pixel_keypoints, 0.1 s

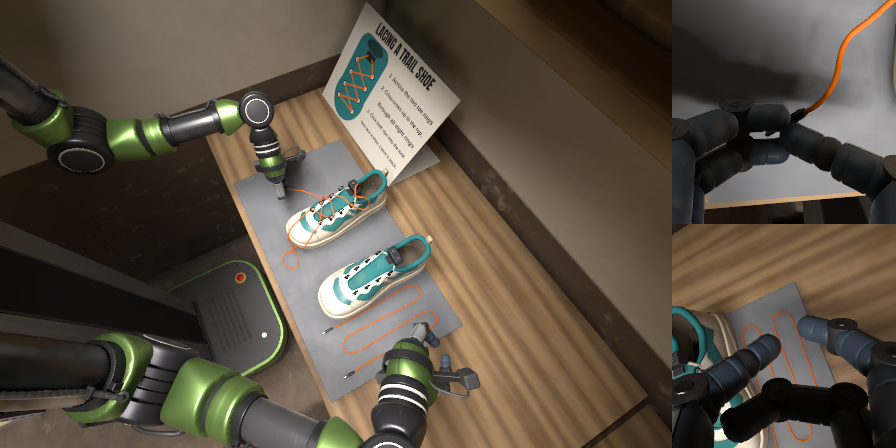R 165 210 519, 54 5 84, 20 96 -18, 0, tips 0 -11 145, 12 17 147, -12 -21 97. L -153 -103 865, 2 38 92, 24 90 -38, 0, tips 0 6 128, 12 -5 131, -12 -3 130. Base. Camera 800, 0 -41 -91

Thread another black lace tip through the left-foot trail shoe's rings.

R573724500t500500500i500500500m500499500 L432405476446440485446430483t500499499i500503499m500501499 B500500500
